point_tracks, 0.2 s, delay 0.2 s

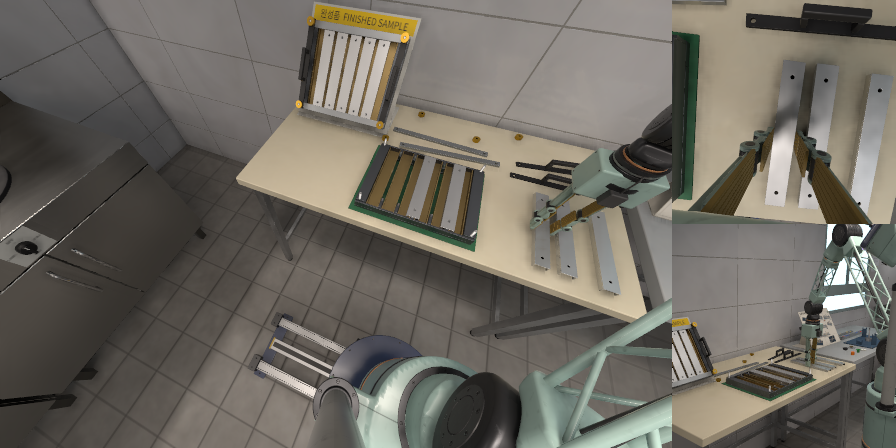R 632 1 702, 0 51 86, 91 35 -21, 39. Base. Camera 634, 0 -51 -86
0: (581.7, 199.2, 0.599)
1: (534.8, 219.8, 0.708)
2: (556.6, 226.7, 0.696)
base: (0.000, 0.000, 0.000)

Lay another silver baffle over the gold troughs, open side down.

0: (582.7, 191.1, 0.582)
1: (537.0, 214.3, 0.690)
2: (554.3, 219.7, 0.680)
